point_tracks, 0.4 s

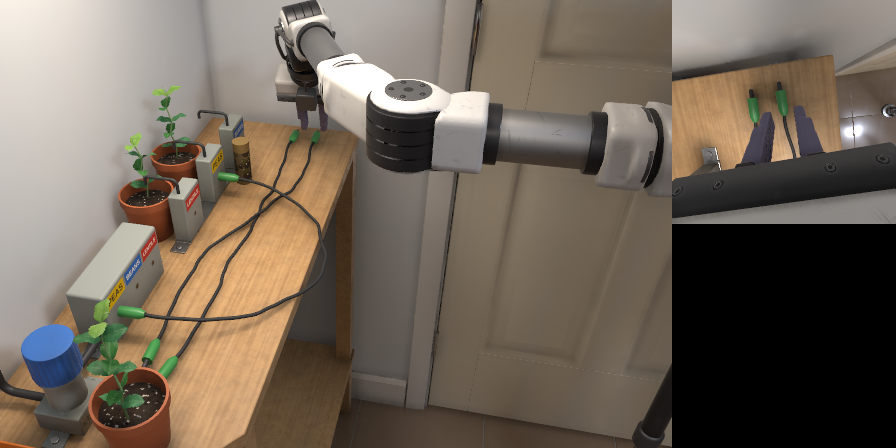R -40 -187 1199, 5 55 83, 99 8 -11, 25. Camera 626, 0 -80 -60
0: (307.9, 73.0, 1.099)
1: (301.3, 120.7, 1.201)
2: (325.2, 122.3, 1.196)

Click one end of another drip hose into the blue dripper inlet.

0: (310.2, 77.4, 1.113)
1: (303.6, 124.0, 1.216)
2: (327.2, 125.8, 1.210)
